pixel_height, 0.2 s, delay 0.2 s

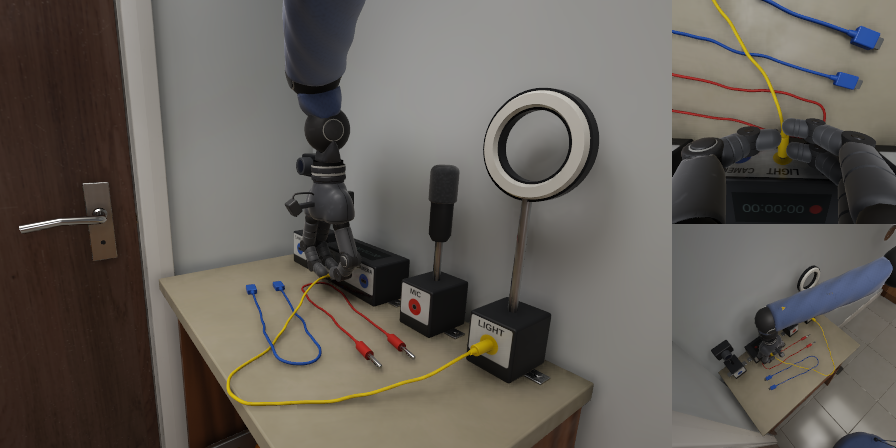R -5 264 687, 4 100 4, -55 -1 83, 3, tips 0 -15 159, 15 7 161, -15 14 161. Base. Camera 304, 0 23 97, 100 -2 0

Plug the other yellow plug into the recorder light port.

R335273040500500500497t500515491i500486491m500487493 B500500500
